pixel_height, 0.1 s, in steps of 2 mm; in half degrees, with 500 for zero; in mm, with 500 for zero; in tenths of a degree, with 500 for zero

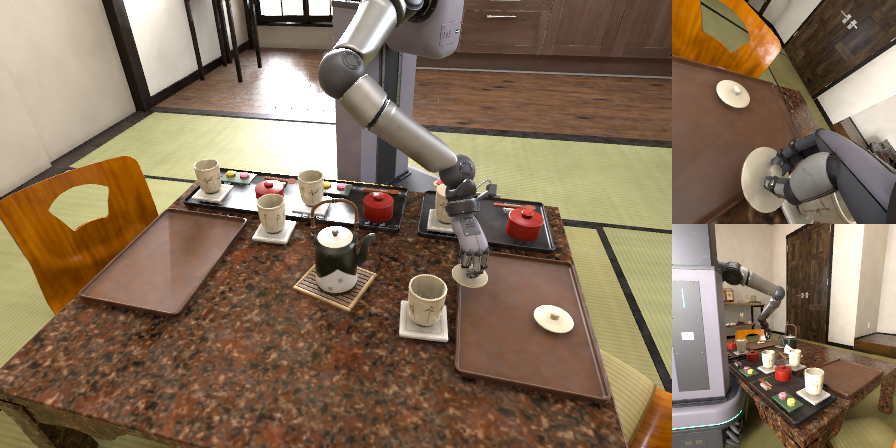R 261 587 650, 1 100 0, 18 -1 -98, 10, tips 13 26 105, 20 50 106, 5 49 105, -9 34 50. Base. Camera 996, -2 58 81, 100 3 0

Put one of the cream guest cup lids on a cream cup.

R444242221501511501490t501512496i499494498m500494497r500501499 B500500500
